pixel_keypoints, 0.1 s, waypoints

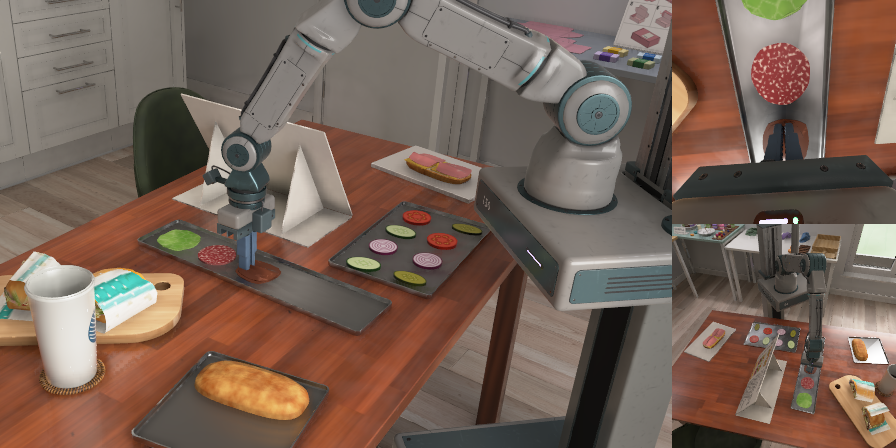R -165 68 1393, -5 89 45, 53 -36 77, 4. Base. Camera 717, 5 -89 -45

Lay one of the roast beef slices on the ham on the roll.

R410467500406559498415550501 B500500500
